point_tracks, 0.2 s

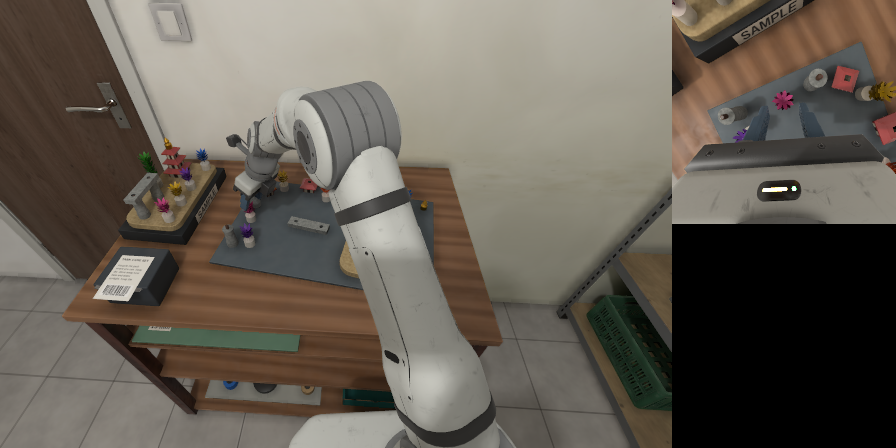R -223 -64 854, -35 50 79, 51 -61 61, 43. Camera 651, 0 -71 -71
0: (257.9, 170.3, 0.758)
1: (242.3, 205.7, 0.834)
2: (258.2, 192.3, 0.873)

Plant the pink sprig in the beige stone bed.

0: (257.9, 171.0, 0.760)
1: (242.4, 206.3, 0.836)
2: (258.2, 192.8, 0.874)
